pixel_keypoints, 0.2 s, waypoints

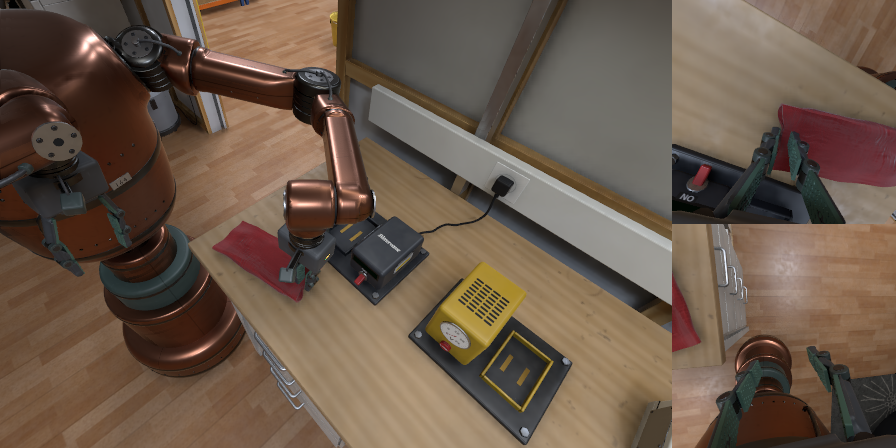R -426 47 590, -13 72 68, -53 53 -66, 75. L -69 123 731, -10 58 81, -80 -52 28, 16. Camera 1557, 3 -62 -78

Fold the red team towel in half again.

R236461500289516500236562500 L466540511461575508470586511
